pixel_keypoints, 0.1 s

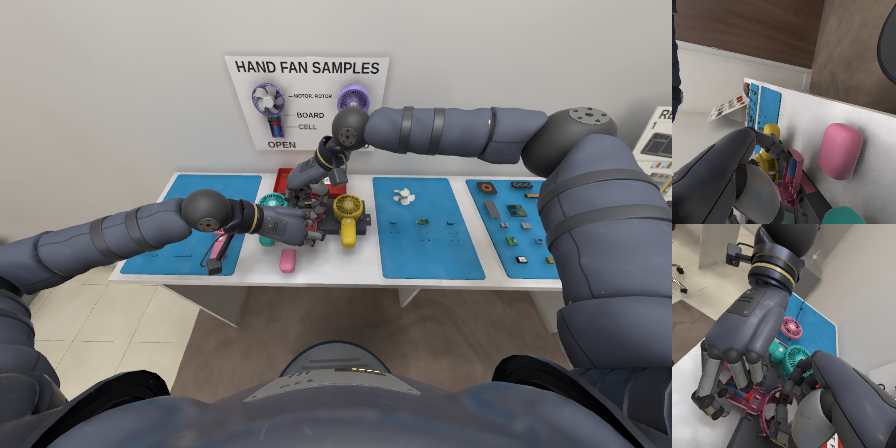R -68 -43 555, 5 61 79, -100 -3 8, 6, tips 18 31 108, 18 60 108, 7 45 63, -10 42 56, -22 41 51. L -84 19 551, 21 -2 98, -94 -30 19, 66, tips 15 -2 125, 24 -74 125, 7 -92 126, -10 -40 66, -21 -39 60. Base. Head -2 55. Camera 522, 0 -57 -82

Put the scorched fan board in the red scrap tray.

R467390546477449541471448543t501510495i502490495m500500500r500500500l500500500 L447515486448500495491521482t500507500i500448489m500494500r500500500l500500500 B500500500 E501500
